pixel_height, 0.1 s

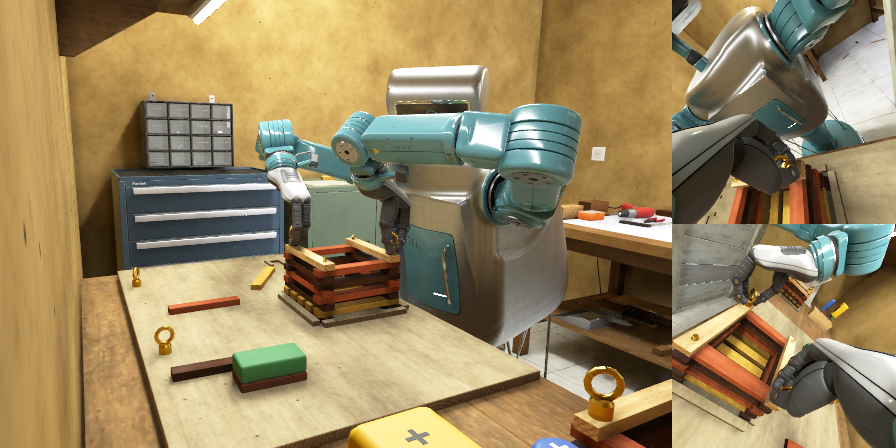R -74 199 953, 0 100 0, 35 0 -94, 4, tips 16 38 123, 21 52 123, 4 62 125. L 107 199 890, 0 100 1, -57 1 -82, 7, tips 17 -36 123, 21 -56 125, 3 -59 125. Base. Camera 338, 0 18 98, 100 -1 0

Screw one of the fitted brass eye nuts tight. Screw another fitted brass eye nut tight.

R296236141500536500496t499515495i499496498m501489496 L391245139499535500493t498491497i499507497m501507497 B500500500
